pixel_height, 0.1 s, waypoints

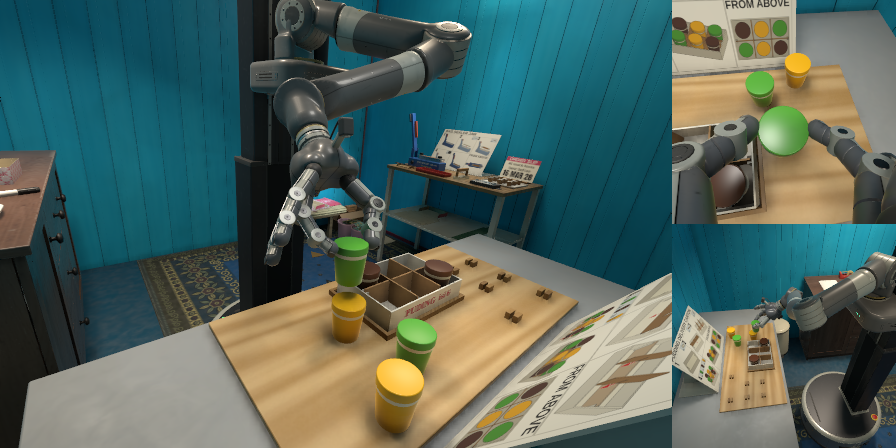R 34 180 430, 35 64 -68, -89 0 -46, 47, tips 0 -37 175, 30 112 167, 0 34 178, -30 111 167. Base. Camera 341, 3 34 94, 100 -8 0

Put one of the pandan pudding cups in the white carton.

R365237162501499500486t500502499i500499501m500497499r500500500 B500500500
